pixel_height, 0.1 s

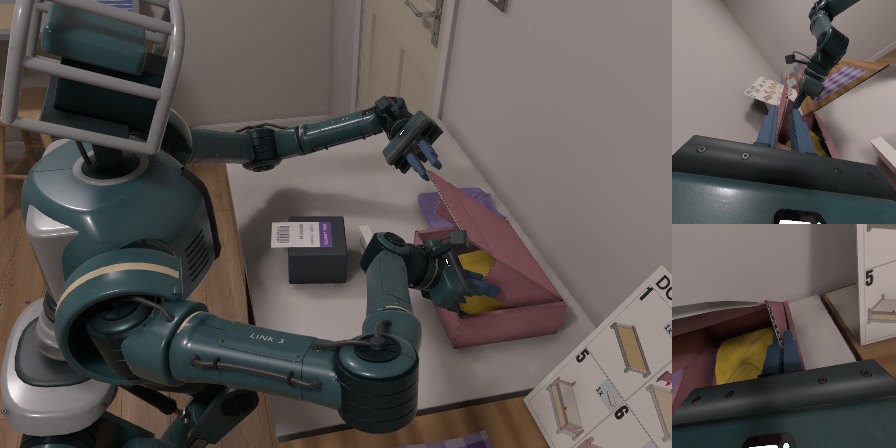R 275 707 750, 88 44 18, 17 5 -98, 3. L 188 611 957, 24 -1 -97, -61 78 -16, 18. Base. Camera 830, 2 61 79, 100 -3 0

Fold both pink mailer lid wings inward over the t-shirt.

R489287123500500500502 L430169220500500500498 B500500500
